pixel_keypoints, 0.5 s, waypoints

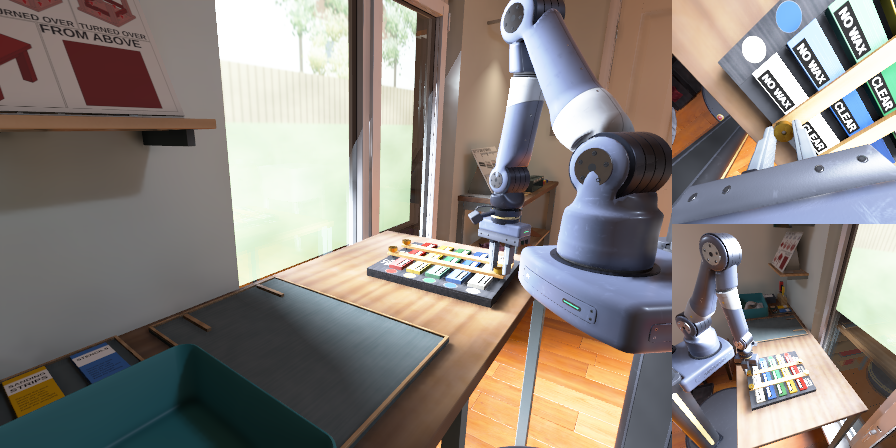R 414 110 915, 1 97 24, -52 -20 83, 26. Base. Camera 395, -1 -97 -24

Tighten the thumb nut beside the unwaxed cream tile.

R666495500661566505662560496 B500500500
